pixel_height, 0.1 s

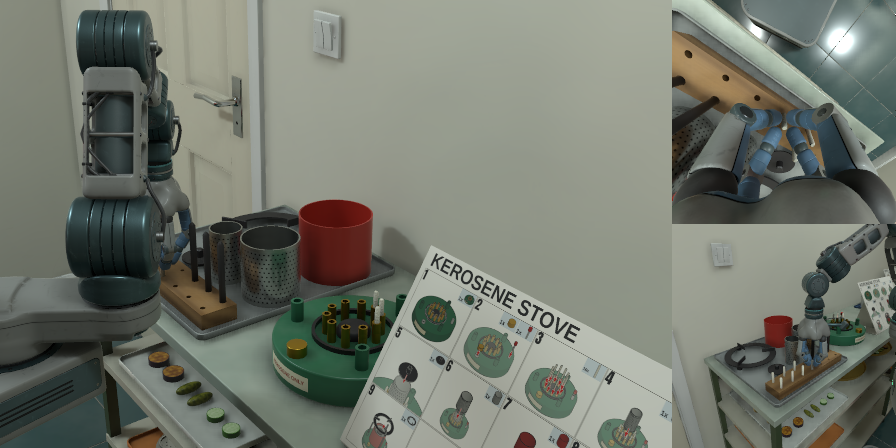R -309 679 1402, 0 100 0, -47 0 88, 16, tips 0 -17 157, 18 0 157, 0 18 157, -18 0 158. Camera 752, 1 40 92, 100 -2 0

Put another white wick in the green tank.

R161256072500500500492t500504500i495500500m500496500r505500500
